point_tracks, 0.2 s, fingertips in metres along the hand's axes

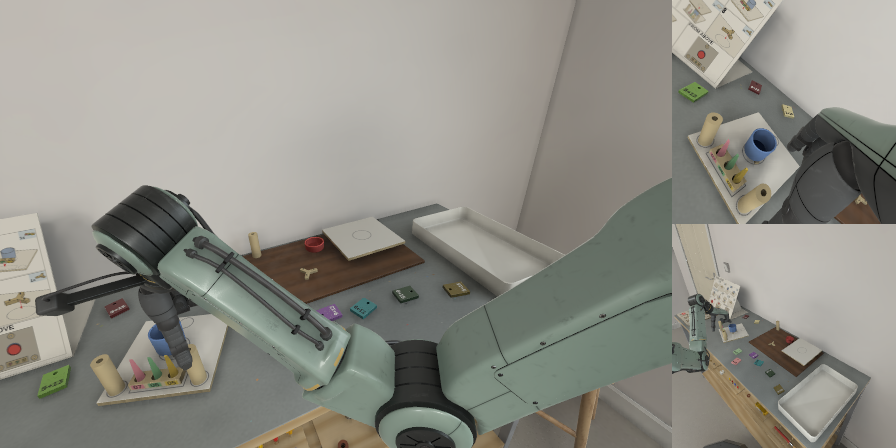R -255 168 489, 3 89 46, -50 -38 78, 81, tips 20 -13 147, 20 123 149, 8 53 90, -14 48 79. Base. Camera 500, -5 -89 -46
0: (155.7, 265.6, 0.434)
1: (181.8, 348.1, 0.450)
2: (175.7, 307.4, 0.528)
3 thumb: (0.020, -0.013, 0.147)
4 index: (0.020, 0.123, 0.149)
5 middle: (0.008, 0.053, 0.090)
6 ring: (-0.014, 0.048, 0.079)
base: (0.000, 0.000, 0.000)

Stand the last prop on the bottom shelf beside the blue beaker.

0: (160.7, 258.7, 0.450)
1: (189.6, 335.1, 0.472)
2: (179.7, 301.7, 0.541)
3 thumb: (0.020, -0.006, 0.148)
4 index: (0.020, 0.120, 0.150)
5 middle: (0.007, 0.052, 0.091)
6 ring: (-0.014, 0.048, 0.080)
